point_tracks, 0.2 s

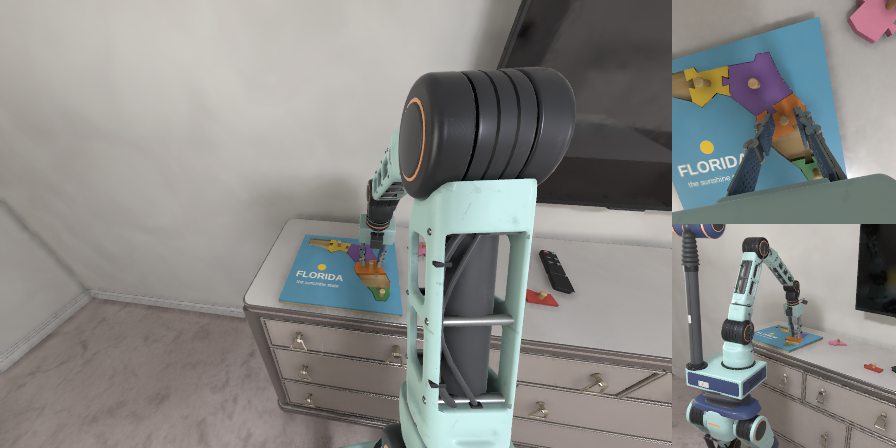R 116 119 732, 2 68 73, 99 7 -9, 36. Base. Camera 563, 0 -82 -57
0: (374.3, 235.8, 0.645)
1: (361.8, 258.7, 0.735)
2: (379.2, 260.1, 0.729)
base: (0.000, 0.000, 0.000)

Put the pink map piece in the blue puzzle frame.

0: (374.3, 235.6, 0.644)
1: (361.7, 258.5, 0.734)
2: (379.3, 259.9, 0.729)
